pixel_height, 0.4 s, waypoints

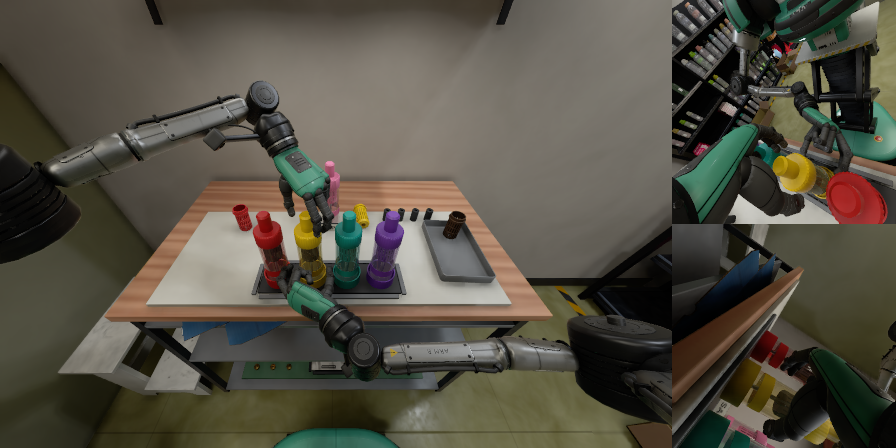R -61 425 313, -1 12 99, -100 0 -1, 74, tips 15 2 124, 24 91 126, 6 91 125, -10 40 66, -21 39 59. L -64 301 349, 0 100 0, -75 0 66, 70, tips 15 -4 124, 23 -89 125, 6 -89 125, -10 -40 66, -22 -39 59. Base. Head 0 38. Camera 522, 0 67 75, 100 0 0

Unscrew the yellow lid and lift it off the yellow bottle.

R309262097500500499493t500505500i500497500m500496500r500500500l500500500 L304225207500500500501t500500500i500500500m499500499r500500499l500500500 B500500500
